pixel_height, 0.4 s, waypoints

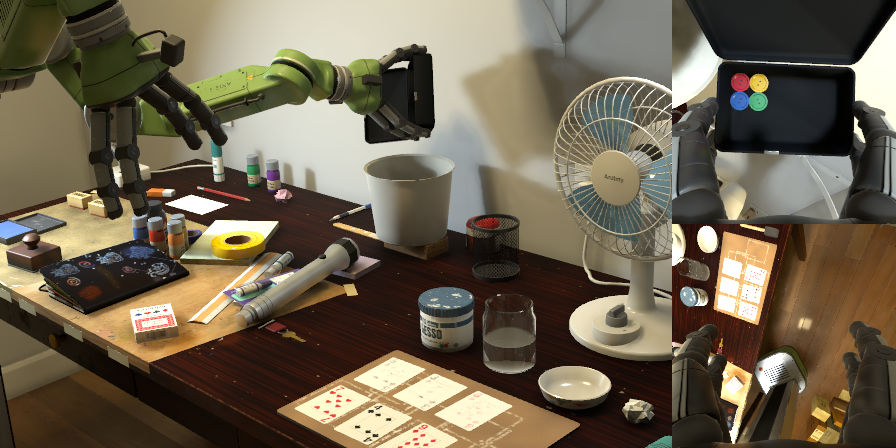R -196 314 1071, 30 95 8, -46 22 -86, 126, tips 18 -74 147, 18 74 147, -18 74 147, -18 -74 147. L 119 431 1851, 85 27 45, 2 -88 48, 126, tips 19 74 145, 18 -72 147, -18 -75 145, -18 75 144. Camera 731, -2 34 94, 100 6 0

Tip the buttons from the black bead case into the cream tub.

R167168416500499500500 L415092301507487474489t500484505i500531506m500518506r500476507
